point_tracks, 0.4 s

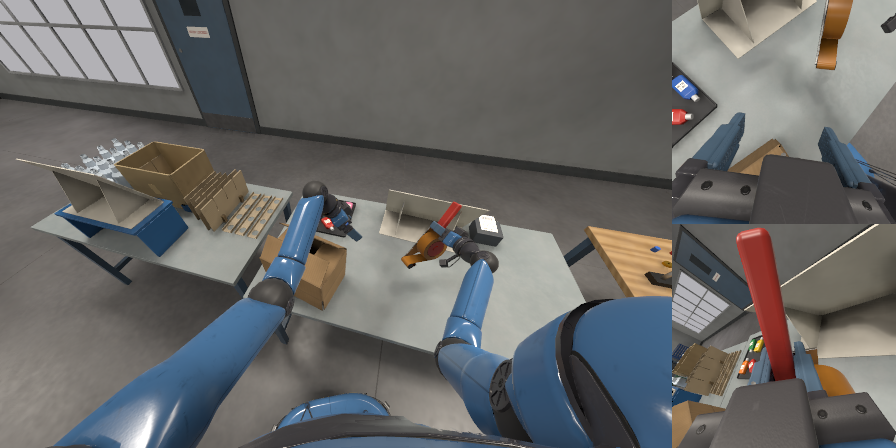R 398 11 881, -28 -49 83, 84 29 46, 26. L 59 13 819, 54 47 70, 32 66 -68, 94. Base. Head -9 47. Camera 911, 0 -68 -73
0: (458.6, 242.9, 0.782)
1: (432.3, 224.1, 0.871)
2: (439.8, 227.5, 0.892)
10: (333.2, 209.8, 0.735)
11: (357.1, 237.4, 0.780)
12: (345.6, 216.5, 0.858)
base: (0.000, 0.000, 0.000)
head: (-0.160, 0.822)

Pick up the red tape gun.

0: (474.2, 237.4, 0.760)
1: (454.3, 212.8, 0.840)
2: (458.5, 213.4, 0.845)
10: (342.1, 213.7, 0.749)
11: (365.7, 241.6, 0.785)
12: (359.0, 218.4, 0.862)
